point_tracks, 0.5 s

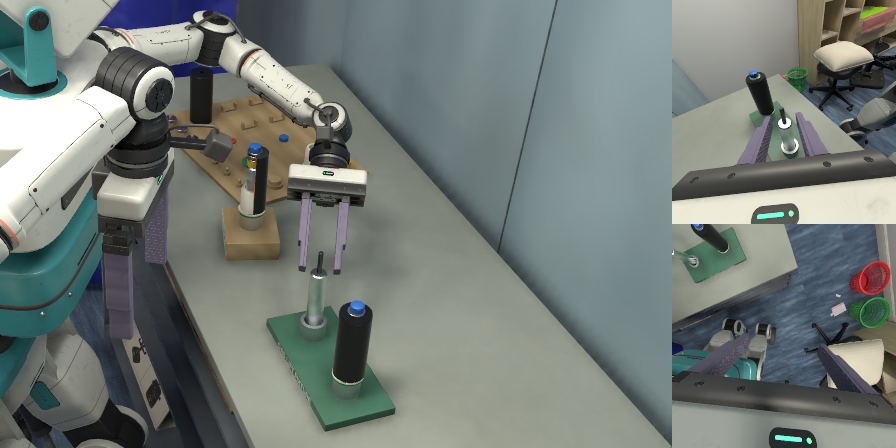R -223 73 1121, -10 82 56, -12 55 -82, 128. L -25 64 1584, -7 91 -41, -100 -9 -3, 44. Base. Camera 1864, 10 -82 -56
0: (137.0, 199.3, 1.053)
1: (156.1, 249.8, 1.182)
2: (119.6, 329.1, 1.060)
10: (325.0, 195.9, 1.633)
11: (299.3, 261.1, 1.583)
12: (339.0, 264.8, 1.585)
base: (0.000, 0.000, 0.000)

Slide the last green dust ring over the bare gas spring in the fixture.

0: (137.1, 199.3, 1.053)
1: (156.3, 249.7, 1.182)
2: (119.8, 329.0, 1.060)
10: (329.5, 107.7, 1.556)
11: (301.1, 178.3, 1.527)
12: (344.3, 182.6, 1.529)
